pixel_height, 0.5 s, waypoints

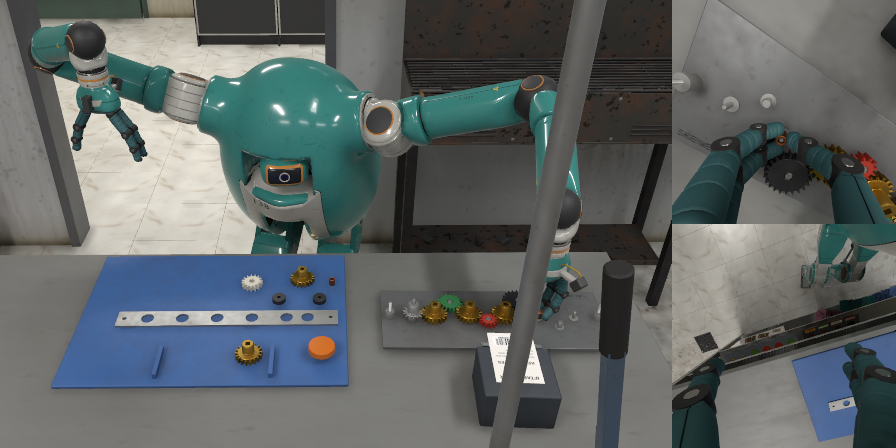R -482 692 1299, 0 100 0, 97 0 -25, 126, tips 0 -75 146, 12 74 147, -12 74 147. L 381 870 984, 2 100 2, -88 3 -48, 1, tips 0 11 145, 12 -8 146, -12 -7 146. Base. Camera 902, 0 56 83, 100 0 0

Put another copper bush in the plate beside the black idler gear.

Ri500500500m500500500 L538310032500500500525t500512501i500487501m500486501 B500500500
